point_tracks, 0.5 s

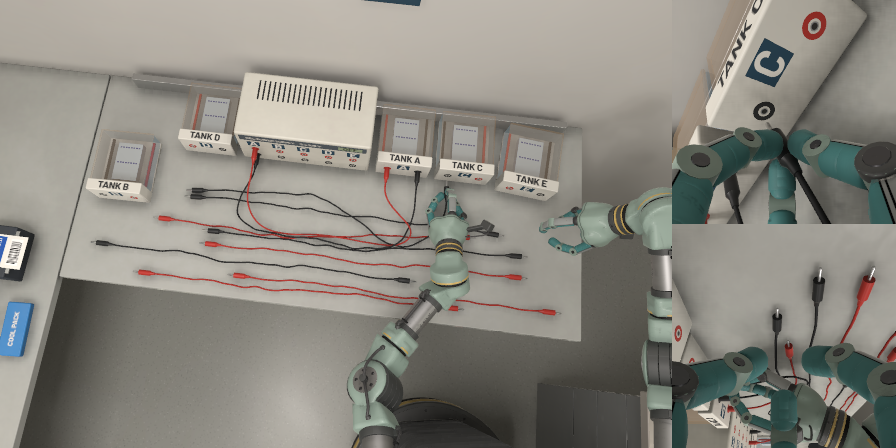R 480 16 1144, -50 15 86, -55 71 -44, 25, tips 0 -20 147, 19 11 147, -18 10 146. L 271 -67 1253, 11 -78 62, 84 41 36, 8, tips 0 12 146, 9 -5 146, -11 -8 147. Base. Camera 1242, 0 -25 -97
0: (601.8, 222.2, 1.042)
1: (554.8, 223.1, 1.155)
2: (547.3, 237.7, 1.134)
3: (0.000, -0.020, 0.147)
4: (0.019, 0.011, 0.147)
5: (-0.018, 0.010, 0.146)
10: (447.6, 234.7, 1.178)
11: (450.8, 198.1, 1.258)
12: (442.2, 193.2, 1.248)
13: (0.000, 0.012, 0.146)
14: (0.009, -0.005, 0.146)
15: (-0.011, -0.008, 0.147)
base: (0.000, 0.000, 0.000)

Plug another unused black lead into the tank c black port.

0: (601.7, 222.1, 1.042)
1: (554.7, 223.1, 1.154)
2: (547.3, 237.7, 1.134)
4: (0.018, 0.011, 0.147)
10: (443.8, 230.0, 1.180)
11: (449.2, 194.3, 1.259)
12: (443.2, 190.3, 1.252)
13: (0.001, 0.002, 0.141)
14: (0.001, -0.002, 0.142)
15: (0.001, 0.003, 0.139)
